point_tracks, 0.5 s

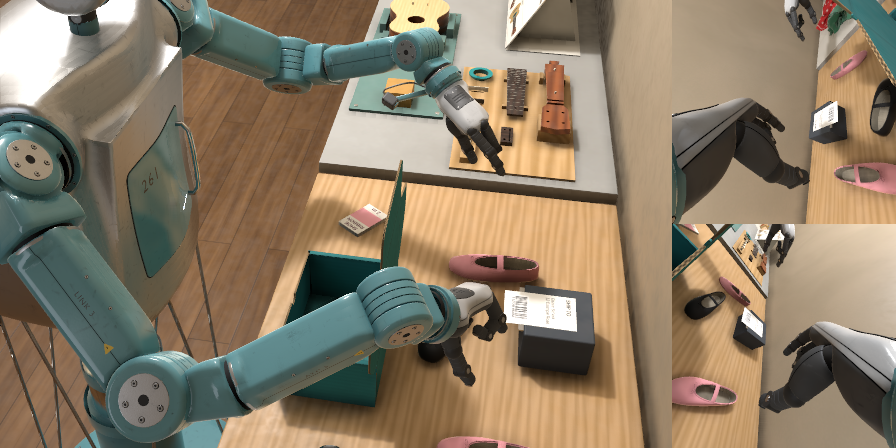R 189 160 1059, 41 73 55, 56 -67 49, 49, tips 15 3 124, 15 90 125, 6 44 74. L 250 -103 1390, 45 78 44, -36 -29 88, 49, tips 15 -3 124, 15 -90 125, 6 -44 74. Base. Camera 1801, 0 -78 -62
0: (452.3, 283.6, 0.994)
1: (470.7, 369.5, 1.042)
2: (496.2, 329.0, 1.076)
3: (0.015, 0.003, 0.124)
4: (0.015, 0.090, 0.125)
5: (0.006, 0.044, 0.074)
10: (457.2, 100.9, 1.337)
11: (474.0, 156.9, 1.421)
12: (495.5, 166.4, 1.360)
13: (0.015, -0.003, 0.124)
14: (0.015, -0.090, 0.125)
15: (0.006, -0.044, 0.074)
base: (0.000, 0.000, 0.000)

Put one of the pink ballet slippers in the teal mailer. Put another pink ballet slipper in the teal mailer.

0: (449.0, 312.6, 1.023)
1: (467.0, 394.7, 1.072)
2: (491.8, 354.7, 1.105)
10: (454.6, 126.3, 1.367)
11: (471.2, 179.7, 1.450)
12: (492.1, 190.0, 1.389)
